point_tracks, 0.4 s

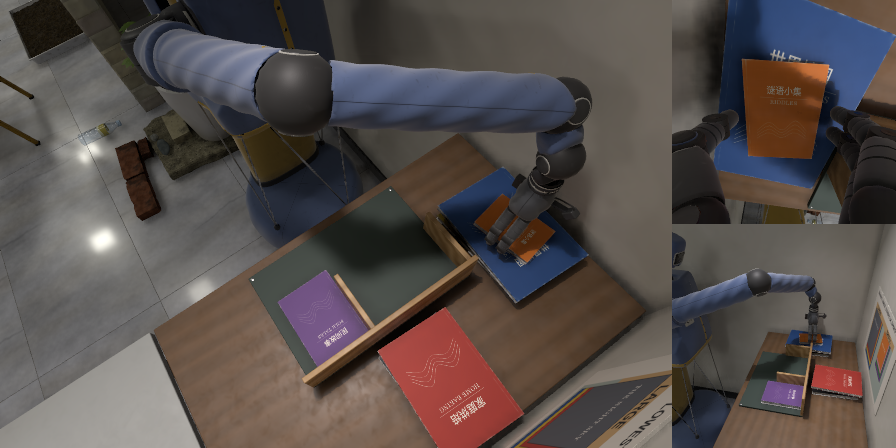R 417 -2 958, 10 43 90, -72 65 -23, 121, tips 0 -73 177, 15 71 178, -15 71 178. Base. Camera 992, -10 -43 -90
0: (532.5, 196.8, 0.851)
1: (534.1, 202.6, 0.975)
2: (496.3, 242.4, 0.942)
3: (0.000, -0.073, 0.177)
4: (0.015, 0.071, 0.178)
5: (-0.015, 0.071, 0.178)
base: (0.000, 0.000, 0.000)

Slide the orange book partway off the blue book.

0: (530.2, 199.9, 0.864)
1: (529.3, 208.4, 0.985)
2: (498.1, 241.2, 0.958)
3: (0.000, -0.062, 0.177)
4: (0.015, 0.058, 0.178)
5: (-0.015, 0.059, 0.178)
